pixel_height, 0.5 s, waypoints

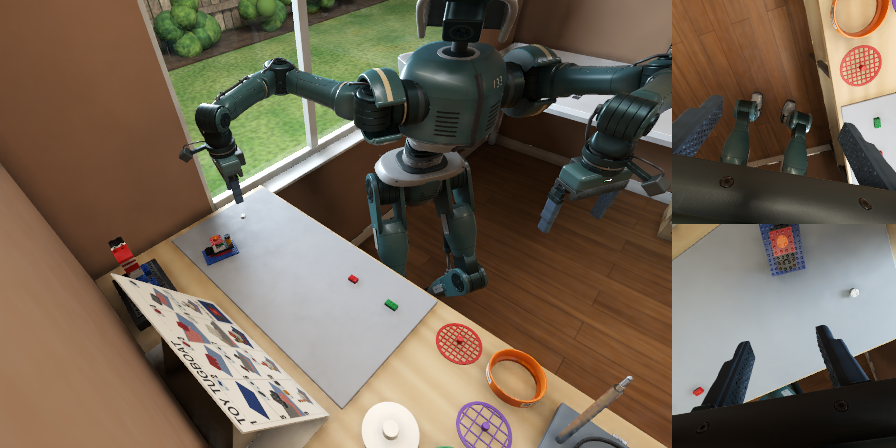R -292 585 764, 0 100 0, -50 0 87, 59. L 433 486 518, 0 100 0, -96 0 -28, 110. Base. Camera 797, -3 68 73, 100 4 0

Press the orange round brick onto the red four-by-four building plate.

R234190213 L571217310 B500500500
